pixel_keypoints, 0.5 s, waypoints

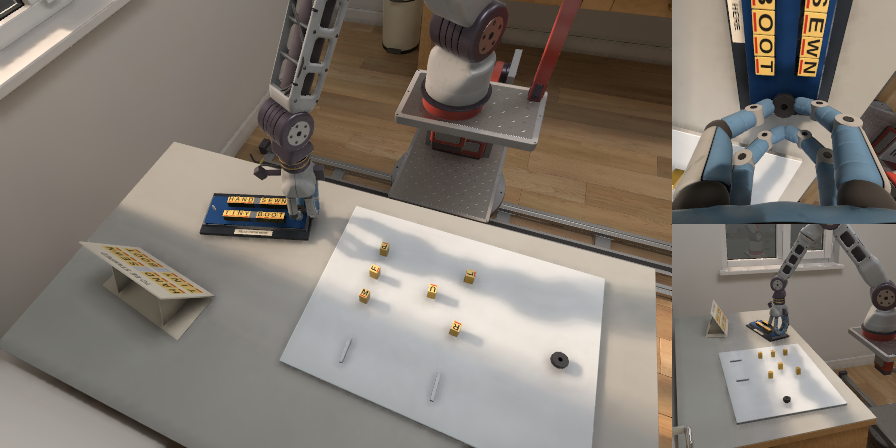R -66 -35 908, 9 57 82, 4 -82 57, 19, tips 17 -17 146, 18 18 146, -18 5 145, -18 -4 145. Camera 758, -8 -57 -82

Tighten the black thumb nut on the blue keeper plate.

R462424498469483504472470494t501528485i500460476m500464473r500536472
